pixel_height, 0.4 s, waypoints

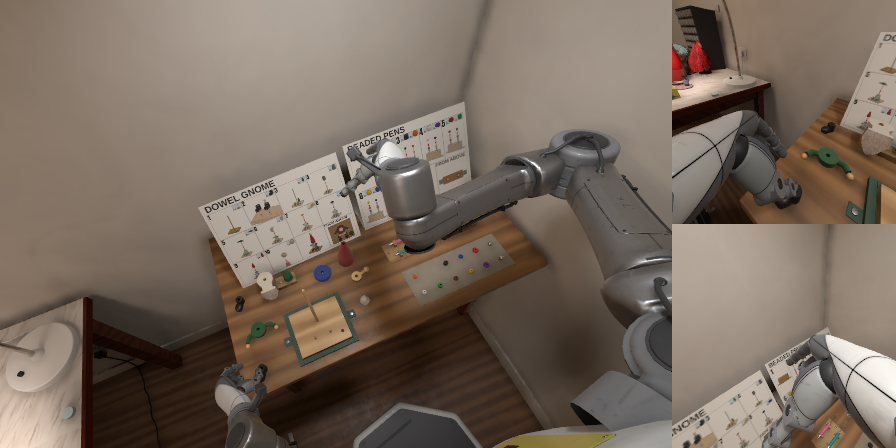R -3 545 481, -58 75 33, 51 1 86, 74, tips 9 -10 133, 17 112 134, 7 47 80, -11 43 71. L -315 918 144, 14 79 59, 98 0 -22, 21, tips 14 -25 134, 16 -76 135, 7 -47 80, -11 -43 72. Camera 983, -8 84 53, 100 9 0

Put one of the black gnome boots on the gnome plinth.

R357168438500500500501t500500500m500500500r501500500 L249398069499483501501t500500500i500500500m500500500r500500500
